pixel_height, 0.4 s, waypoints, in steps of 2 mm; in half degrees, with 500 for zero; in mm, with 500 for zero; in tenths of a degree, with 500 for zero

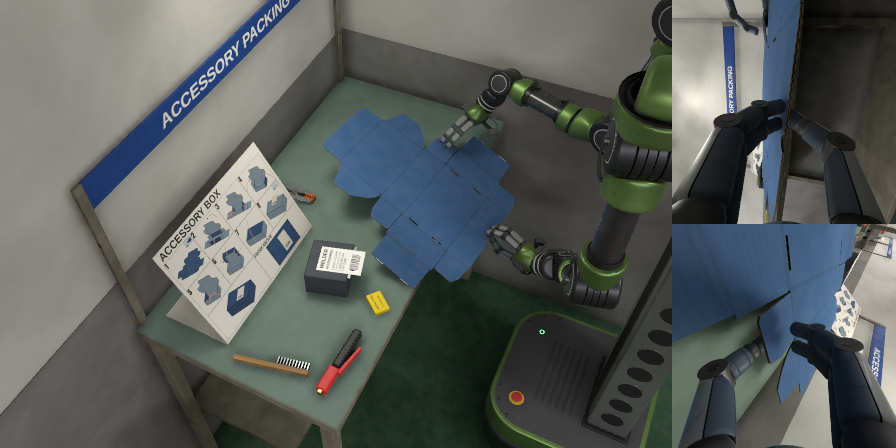R 258 1368 1466, -74 46 -49, -10 -80 -59, 20, tips 0 -22 146, 12 15 147, -12 15 147. L 363 1480 1204, -73 -16 67, -15 99 6, 0, tips 0 8 145, 12 -6 145, -12 -7 147. Base. Camera 2259, -4 76 65, 100 5 0

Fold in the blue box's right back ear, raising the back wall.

R447141449506503498491t500501500i500491500m500491500 L491233389500499499501t500479488i500514494m500522488 B500500500
